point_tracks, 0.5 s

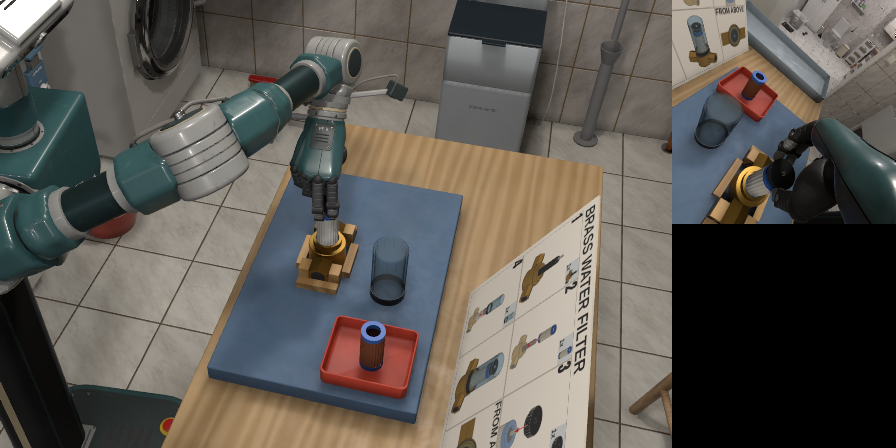R -11 -33 1309, -1 71 70, -20 69 -70, 28, tips 9 25 124, 25 67 125, 7 70 125, -10 43 56, -22 42 51. Camera 1061, 1 -71 -70
0: (328.1, 142.8, 1.225)
1: (331.1, 192.0, 1.326)
2: (324.9, 212.4, 1.292)
3: (0.009, 0.025, 0.124)
4: (0.025, 0.067, 0.125)
5: (0.007, 0.070, 0.125)
6: (-0.010, 0.043, 0.056)
7: (-0.022, 0.042, 0.051)

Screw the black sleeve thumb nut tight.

0: (328.5, 143.5, 1.226)
1: (331.3, 189.4, 1.332)
2: (324.3, 215.3, 1.290)
3: (0.010, 0.017, 0.124)
4: (0.024, 0.075, 0.125)
5: (0.007, 0.077, 0.126)
6: (-0.010, 0.042, 0.057)
7: (-0.022, 0.041, 0.052)
